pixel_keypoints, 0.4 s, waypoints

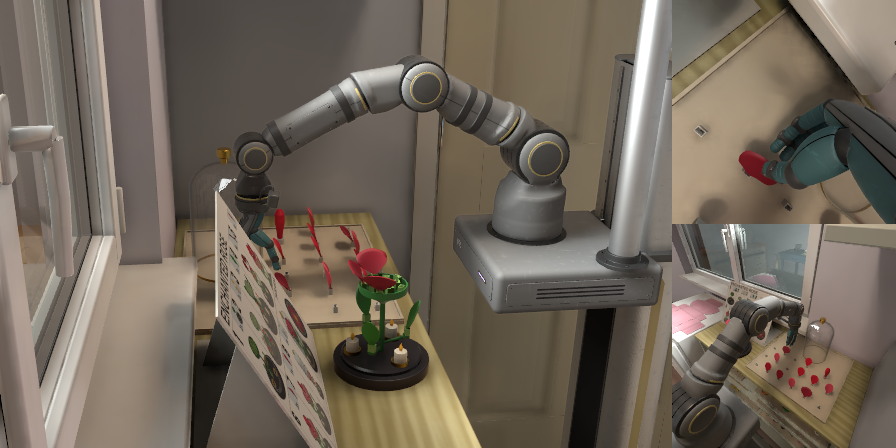R -120 81 1542, 57 73 37, -81 57 12, 11, tips 13 27 105, 17 51 105, 3 51 105. Base. Camera 711, 1 -93 -37

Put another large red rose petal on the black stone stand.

R400505505449568505433586505t500500500i500500500m500499500 B500500500
